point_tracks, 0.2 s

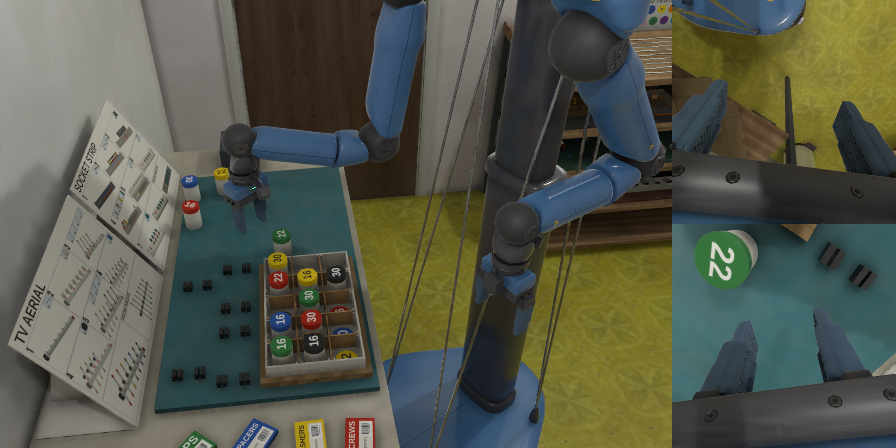R -202 -7 1515, 3 78 62, -69 47 -55, 51. L 326 173 1255, 4 78 62, 54 51 -67, 94. Base. Camera 1042, -3 -78 -62
0: (244.2, 178.7, 1.441)
1: (261.5, 213.5, 1.535)
2: (238.8, 227.2, 1.496)
10: (507.8, 265.5, 1.180)
11: (521.1, 328.3, 1.217)
12: (479.7, 293.7, 1.293)
base: (0.000, 0.000, 0.000)

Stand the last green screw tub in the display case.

0: (257.3, 180.4, 1.440)
1: (273.9, 213.1, 1.540)
2: (251.4, 230.9, 1.489)
10: (508.7, 266.5, 1.179)
11: (521.8, 329.2, 1.215)
12: (480.4, 294.5, 1.292)
